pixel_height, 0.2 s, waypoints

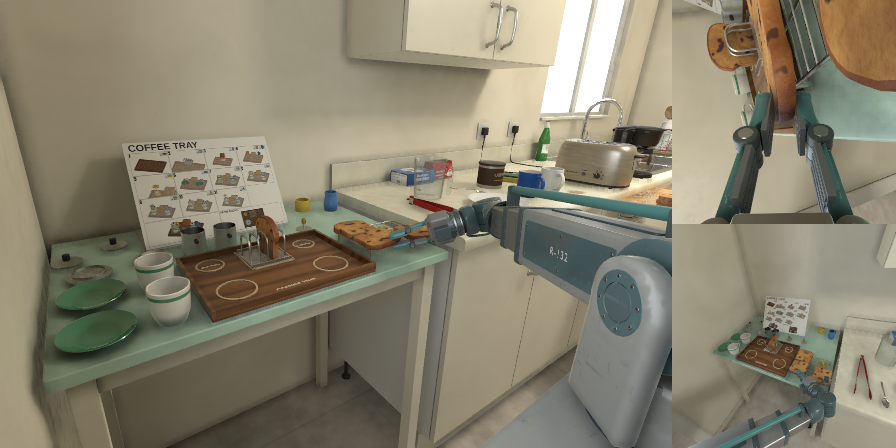R 159 342 875, -94 34 9, 34 94 -3, 16. Base. Camera 398, 0 33 95, 100 -1 0

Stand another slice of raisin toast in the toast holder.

R395234070500501499497 B500500500
